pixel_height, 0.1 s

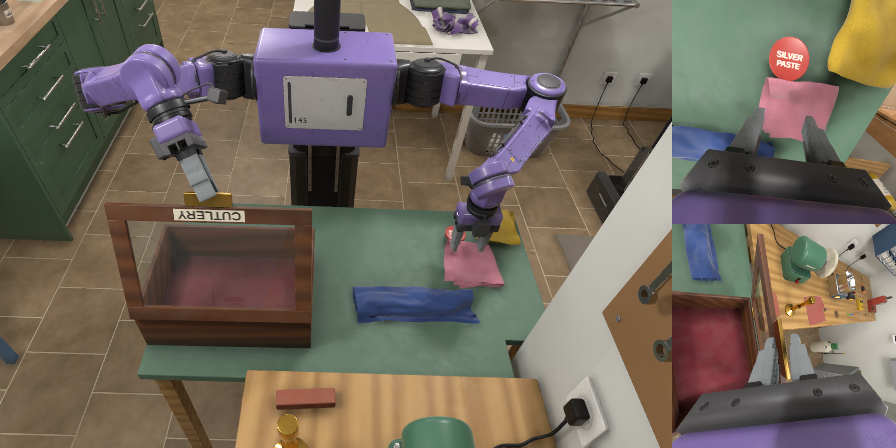R -193 549 572, 44 68 -59, 1 -66 -75, 20. L 352 859 737, 0 100 0, 100 0 0, 53. Base. Camera 931, 3 73 68, 100 -4 0

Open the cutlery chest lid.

R206194384502502502499 L467244072500500500500 B500500500
